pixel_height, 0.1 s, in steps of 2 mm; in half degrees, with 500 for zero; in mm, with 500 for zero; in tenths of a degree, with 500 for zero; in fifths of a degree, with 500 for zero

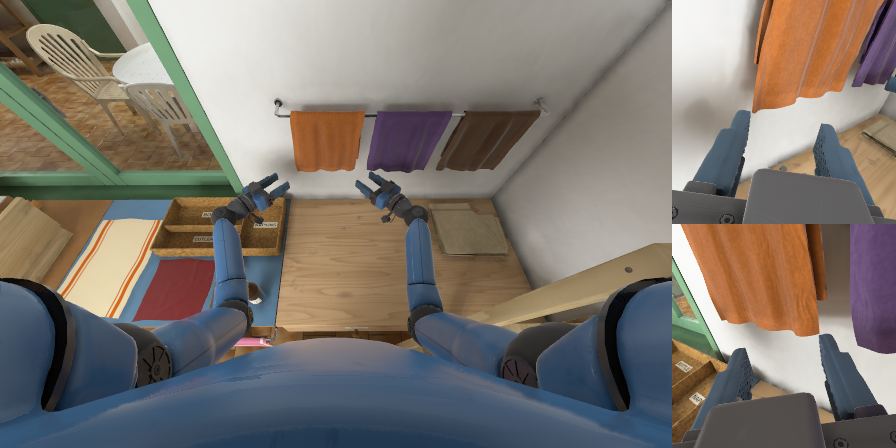R 106 614 569, -66 6 75, 75 5 66, 57. L -198 614 562, 68 6 73, 73 -5 -68, 55. Base. Head 0 58. Camera 1729, 0 85 53, 100 0 0

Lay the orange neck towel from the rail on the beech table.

R365178552503500500500 L281179552503500500504 B500500500
